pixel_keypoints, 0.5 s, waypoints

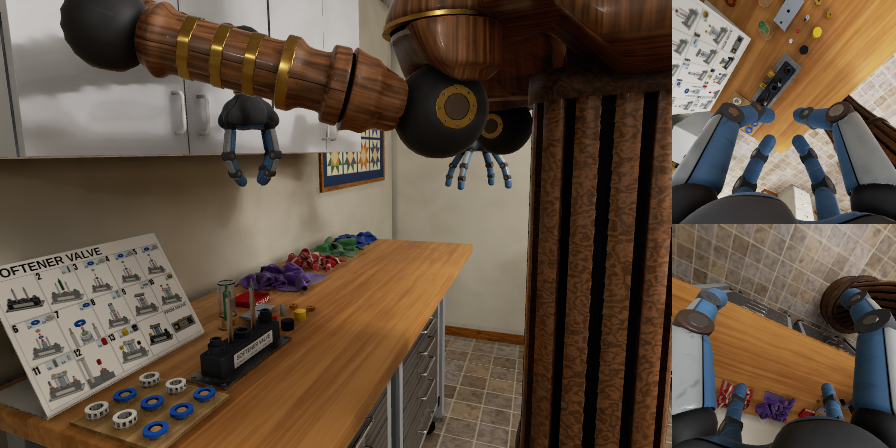R 486 -142 1538, 3 99 15, -70 13 -71, 195, tips 0 -110 179, 109 0 179, 0 109 179, -109 0 179. L -189 -104 1003, 3 99 15, 50 -14 85, 44, tips 0 32 179, 31 0 178, 0 -31 179, -32 0 178. Base. Camera 1411, -3 -99 -15

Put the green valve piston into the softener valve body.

R640384498653434499623440498 L412348497425428501404431495t500500500i501500500m500499500r500500500 B502476501
